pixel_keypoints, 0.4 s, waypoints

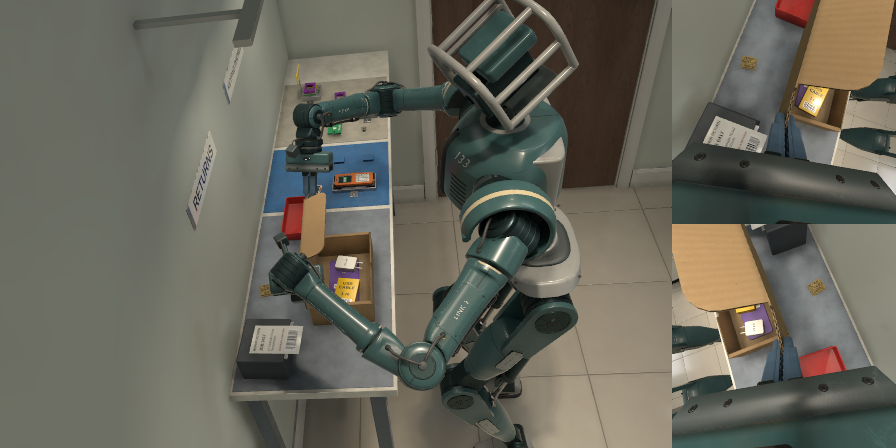R -65 -62 1658, 1 97 23, -97 -4 22, 2. L -74 139 1455, 7 23 97, 99 -14 -4, 2. Base. Camera 1285, -13 -70 -70

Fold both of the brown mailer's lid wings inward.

R489398488483466494478464495 L478572504476587504470591501 B500500500
